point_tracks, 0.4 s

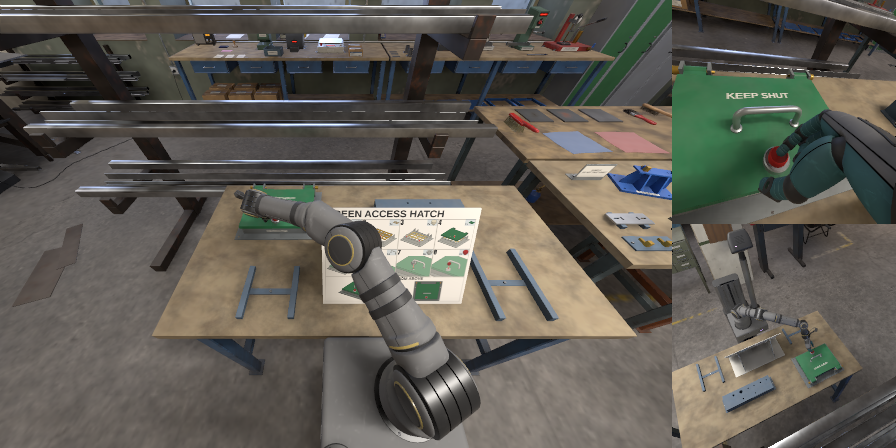R -233 -25 806, -42 47 78, 63 -46 62, 18, tips 12 17 104, 14 58 104, 5 36 62. Base. Head 0 49. Camera 677, 0 -66 -75
0: (277.5, 197.5, 0.713)
1: (265.8, 218.4, 0.795)
2: (274.3, 213.8, 0.818)
3: (0.012, 0.017, 0.104)
4: (0.014, 0.058, 0.104)
5: (0.005, 0.036, 0.062)
base: (0.000, 0.000, 0.000)
head: (0.000, 0.851)

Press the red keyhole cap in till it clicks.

0: (276.4, 196.5, 0.709)
1: (264.4, 218.1, 0.789)
2: (273.7, 213.2, 0.815)
4: (0.011, 0.065, 0.105)
5: (0.005, 0.036, 0.061)
head: (-0.002, 0.850)
